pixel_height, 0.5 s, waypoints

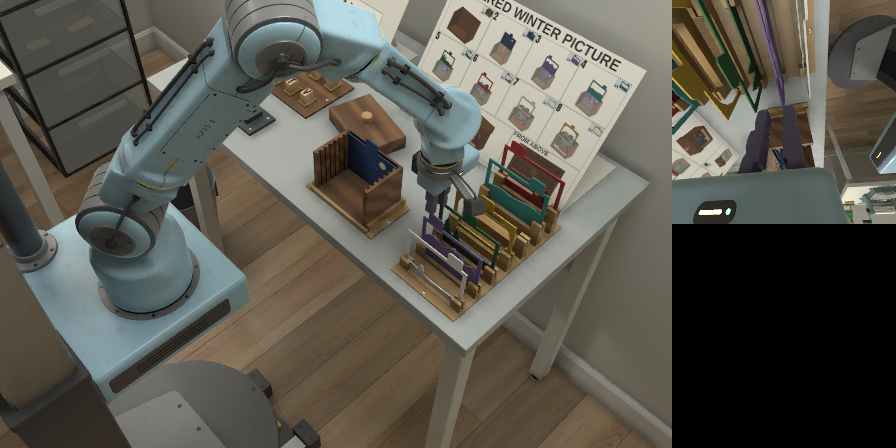R 148 886 774, 0 100 0, -74 0 -68, 15. Camera 1040, -1 77 64, 100 1 0

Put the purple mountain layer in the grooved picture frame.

R437217124500500500500
